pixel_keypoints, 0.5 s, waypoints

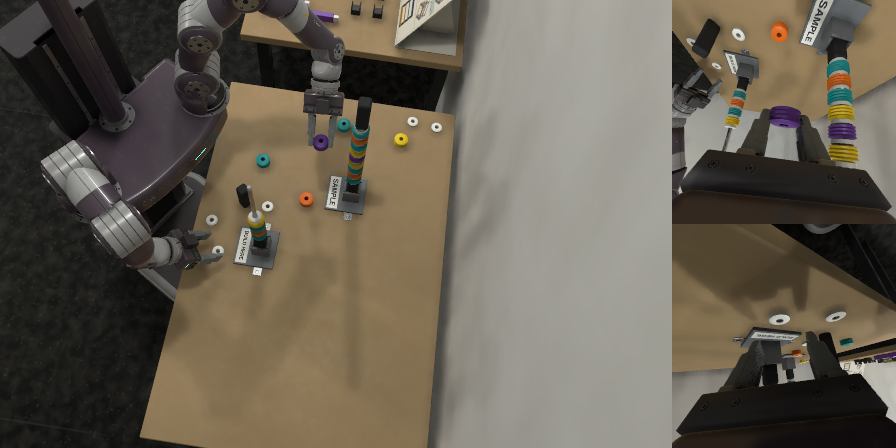R -331 59 1595, 58 -5 81, -50 -81 31, 60. L -38 -207 1507, -8 92 39, 100 9 -1, 38. Base. Camera 1568, 4 -38 -93

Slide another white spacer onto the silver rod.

R339537500 L455321379451402382432392385 B500500500
